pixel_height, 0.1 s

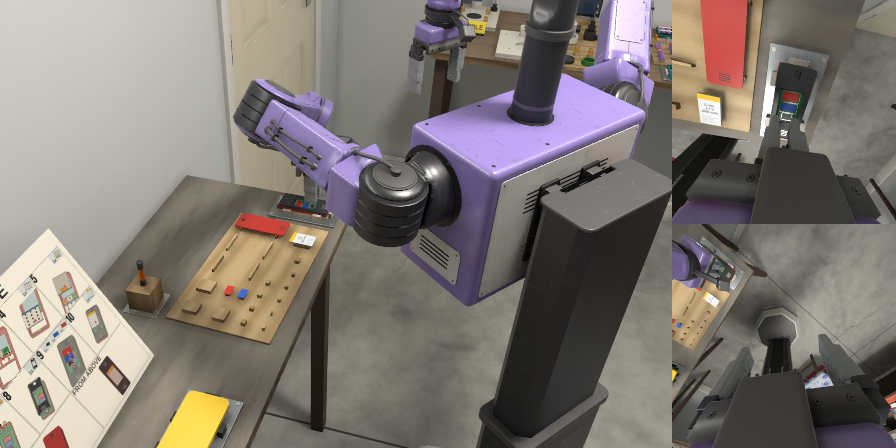R 214 605 1278, 0 100 0, 82 0 57, 94. L -32 903 1296, 0 100 -1, 26 1 96, 14. Base. Camera 962, 2 61 80, 100 -3 0

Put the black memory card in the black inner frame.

R433080357 L312194054501500500497 B500500500
